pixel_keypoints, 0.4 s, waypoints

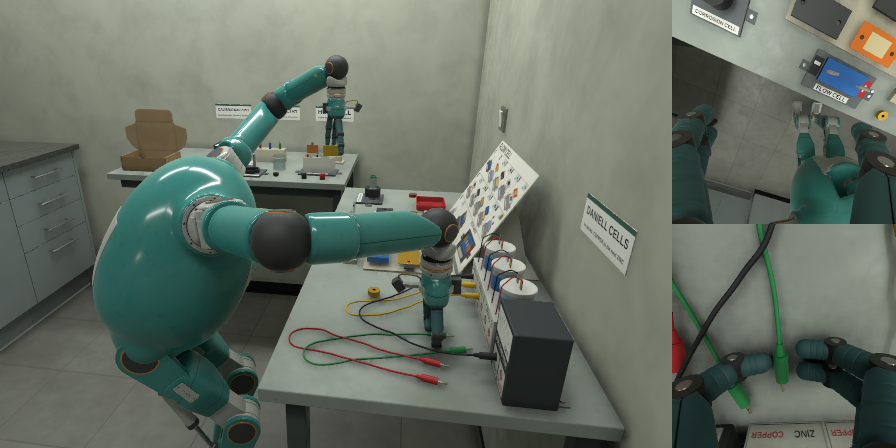R 196 225 896, 6 93 36, 13 -37 92, 20, tips 0 -19 129, 12 18 129, -12 18 130. L -1 -252 1441, -1 93 37, 22 36 -91, 126, tips 0 75 145, 12 -74 147, -12 -74 147. Base. Camera 535, 0 -93 -37

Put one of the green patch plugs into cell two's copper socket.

R598591501597677506596663496t500505501i500496501m500493500 L499324500 B500500500
